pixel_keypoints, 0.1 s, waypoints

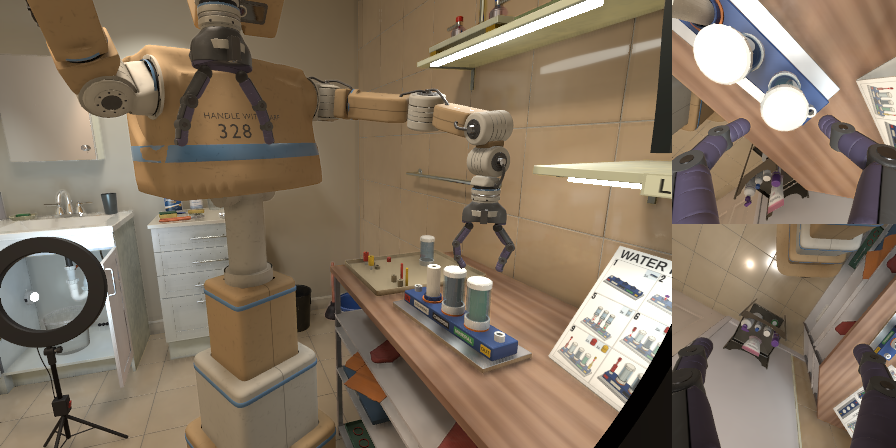R -165 -136 559, 2 98 22, 70 -17 69, 126, tips 0 -74 146, 0 74 147. L 335 93 838, 2 98 22, 93 6 -37, 63, tips 0 40 146, 0 -39 147. Base. Camera 1286, -2 -98 -22

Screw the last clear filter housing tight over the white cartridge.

R386243496345367496432367497i500500500 L646482498664562496623555499t500500500i500499500 B496502500
